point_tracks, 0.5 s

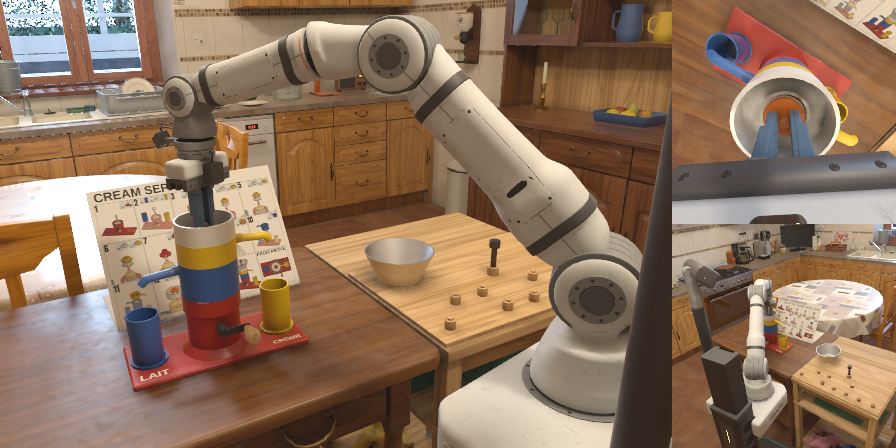R -238 -2 993, 2 94 33, 48 -30 83, 13. Base. Camera 582, -3 -94 -33
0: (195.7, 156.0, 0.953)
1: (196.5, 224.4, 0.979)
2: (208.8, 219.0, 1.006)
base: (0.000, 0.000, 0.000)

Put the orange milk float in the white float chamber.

0: (194.4, 156.7, 0.950)
1: (196.2, 225.0, 0.978)
2: (206.8, 220.2, 1.001)
